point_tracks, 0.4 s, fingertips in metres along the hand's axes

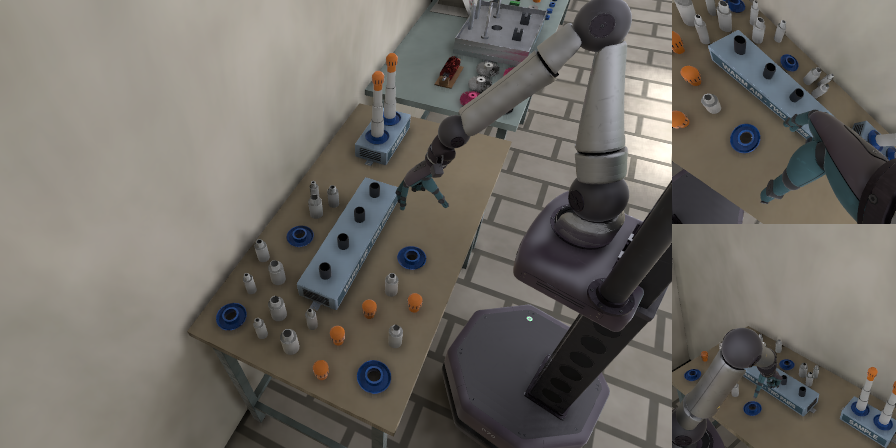R 236 -53 1275, 31 74 59, -89 0 46, 96, tips 15 -12 123, 23 106 124, 6 106 125, -10 40 66, -21 39 60. Base. Camera 1884, -6 -64 -77
0: (413.2, 167.0, 1.204)
1: (443.8, 202.9, 1.248)
2: (402.0, 203.5, 1.302)
3 thumb: (0.015, -0.012, 0.123)
4 index: (0.023, 0.106, 0.124)
5 middle: (0.006, 0.106, 0.125)
6 ring: (-0.010, 0.040, 0.066)
7 little: (-0.021, 0.039, 0.060)
base: (0.000, 0.000, 0.000)

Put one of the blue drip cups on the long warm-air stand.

0: (409.8, 179.2, 1.192)
1: (439.4, 213.7, 1.245)
2: (397.1, 213.3, 1.293)
5 middle: (0.005, 0.106, 0.125)
7 little: (-0.021, 0.039, 0.061)
